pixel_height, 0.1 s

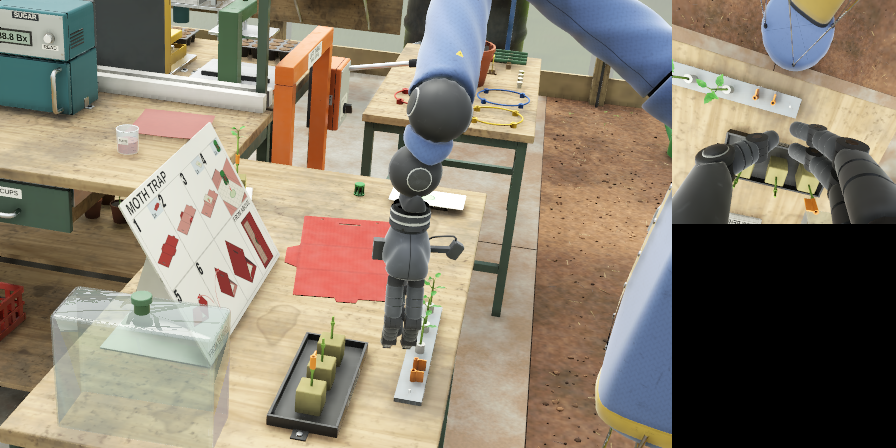R 144 766 1276, -1 100 -2, 1 -2 -100, 12, tips 0 -18 177, 15 16 178, -15 17 178. Base. Camera 879, 3 42 91, 100 -7 0

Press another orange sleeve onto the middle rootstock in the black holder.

R410338093501533500501t500500501i500500500m500500500 B500500500
